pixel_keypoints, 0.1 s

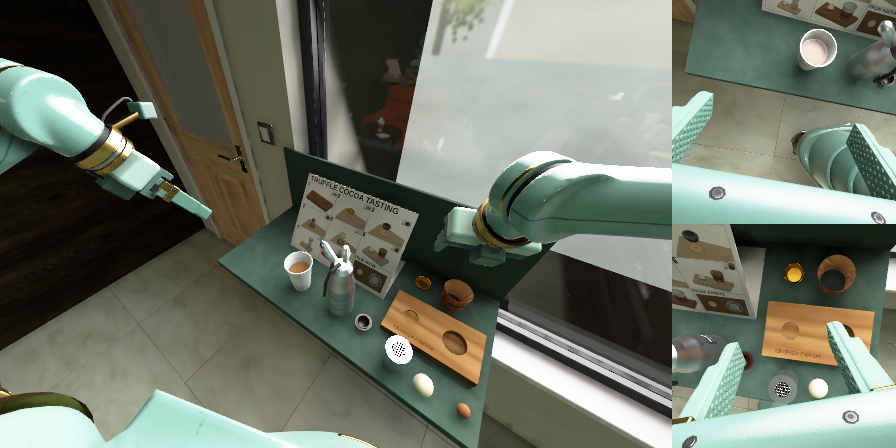R 235 48 419, 12 36 93, 96 19 -20, 68. L -289 -45 430, 26 43 86, 81 38 -44, 110. Base. Head 15 42. Camera 679, 0 -75 -66

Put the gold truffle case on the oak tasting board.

R658504503599529502649544502 L282400503369482502334448502 B516445535
